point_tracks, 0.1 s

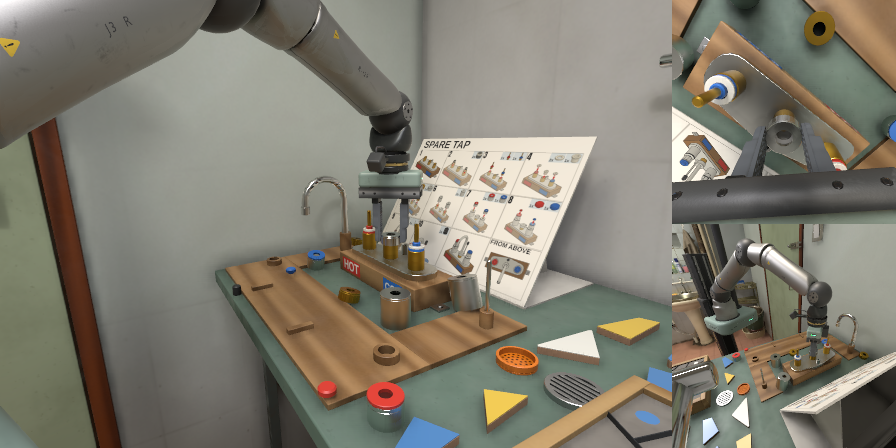R 104 21 721, 4 97 23, -95 -4 32, 35. Base. Camera 285, -4 -97 -23
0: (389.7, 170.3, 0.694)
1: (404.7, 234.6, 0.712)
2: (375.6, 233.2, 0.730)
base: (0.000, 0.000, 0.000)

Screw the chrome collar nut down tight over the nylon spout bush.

0: (389.1, 170.3, 0.694)
1: (401.5, 234.5, 0.714)
2: (377.5, 233.4, 0.728)
